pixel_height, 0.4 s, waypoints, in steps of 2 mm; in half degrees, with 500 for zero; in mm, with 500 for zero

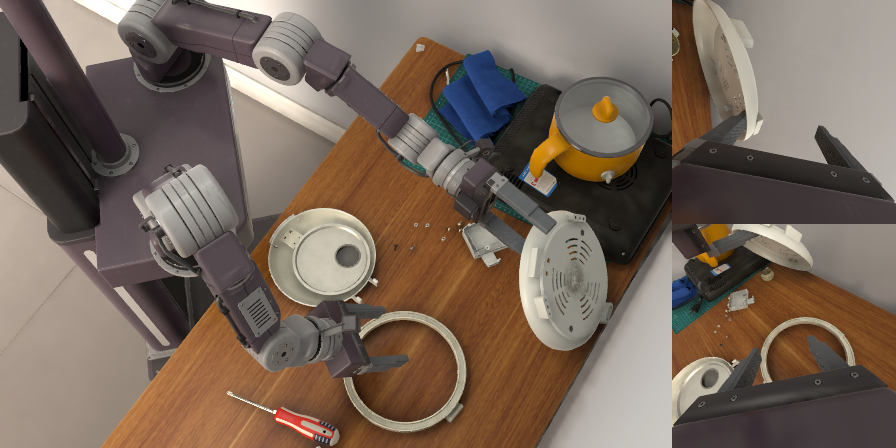R -16 1298 432, 63 73 26, 38 0 -92, 80. L 224 1183 547, 71 6 -70, 5 -100 -4, 110. Camera 2165, -7 89 44, 100 8 0

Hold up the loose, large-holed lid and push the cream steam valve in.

L556240503498497498499
